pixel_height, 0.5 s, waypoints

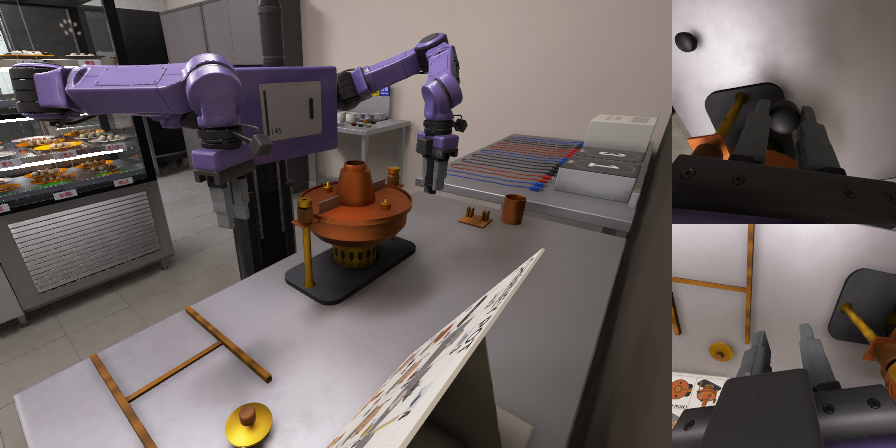R -183 234 554, 0 100 0, 38 0 92, 32. L 238 270 831, 1 100 0, 43 0 -90, 29. Base. Camera 455, -1 41 91, 100 2 0

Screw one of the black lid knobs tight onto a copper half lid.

R233215221 L403169247499455501471 B500500500
